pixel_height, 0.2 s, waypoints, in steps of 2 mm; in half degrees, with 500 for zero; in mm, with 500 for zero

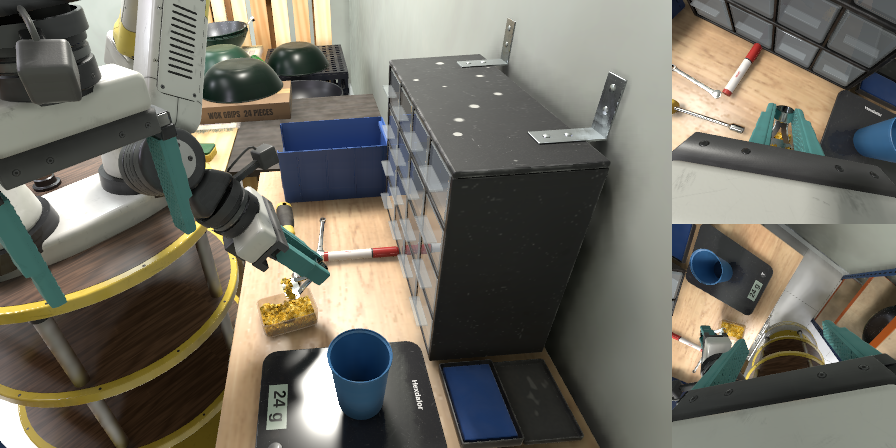R -197 233 294, 0 100 0, -66 0 -75, 110. L -50 426 479, 59 79 19, 31 0 -95, 25. Camera 1367, -3 59 81, 100 5 0

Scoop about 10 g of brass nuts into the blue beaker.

R121249567500500500500 L316264472500500500475
